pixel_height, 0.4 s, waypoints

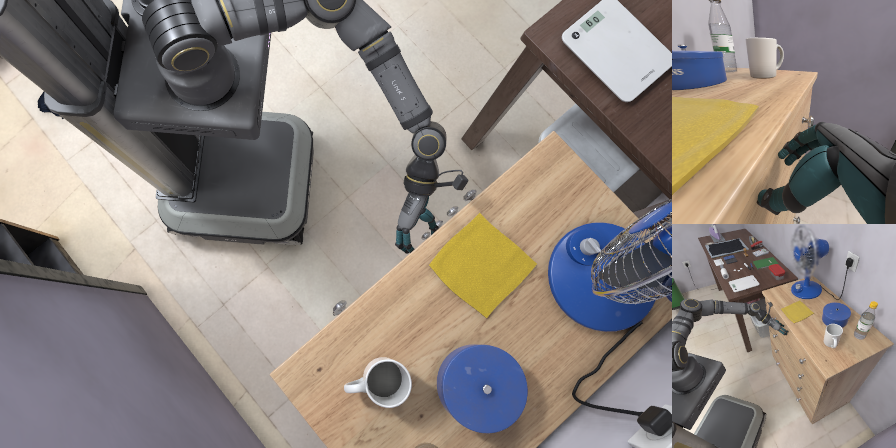R 188 1098 163, 44 72 -54, -78 0 -63, 43, tips 13 12 105, 16 67 106, 3 67 106. Camera 1201, 1 98 18, 100 -1 0

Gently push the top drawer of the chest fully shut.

R422241101500499500504t500498500i506508500m500503500
